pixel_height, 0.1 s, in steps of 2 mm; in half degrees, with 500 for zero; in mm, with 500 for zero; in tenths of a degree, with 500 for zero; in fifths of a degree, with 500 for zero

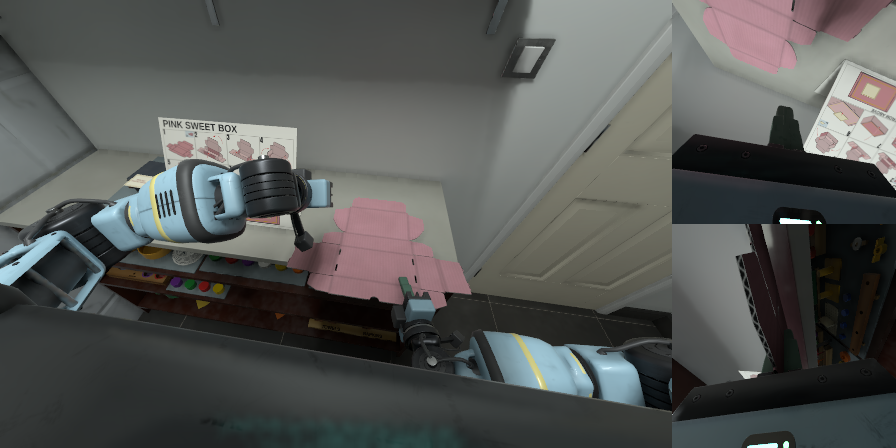R 166 536 275, -1 27 96, -4 96 -27, 3. L -42 356 391, 24 69 68, -97 18 16, 0. Base. Head 9 49. Camera 1418, 0 75 66, 100 0 0

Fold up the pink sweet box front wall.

R405285456470500505497 L316197531 B500500500
